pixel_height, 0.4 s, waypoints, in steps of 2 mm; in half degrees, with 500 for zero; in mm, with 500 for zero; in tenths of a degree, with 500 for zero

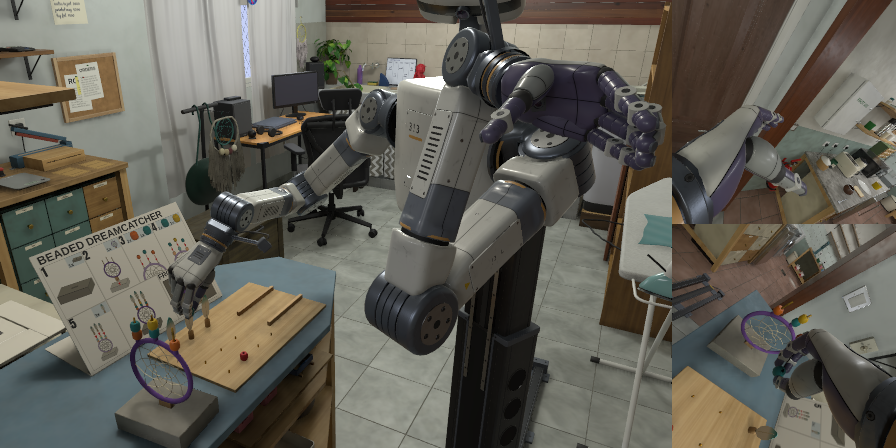R -311 583 933, -30 95 1, -40 -12 -91, 10, tips 14 33 124, 24 59 126, 6 57 125, -10 42 56, -22 41 51. L 189 98 429, -38 30 -88, -90 13 43, 96, tips 15 12 123, 21 -106 124, 4 -106 125, -13 -107 122, -28 -104 102. Base. Camera 1620, 0 39 92, 100 1 0

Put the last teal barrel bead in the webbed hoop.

R176305547500497500490t502511497i498492497m500496498r500500500l500501499 L564130761 B500500500
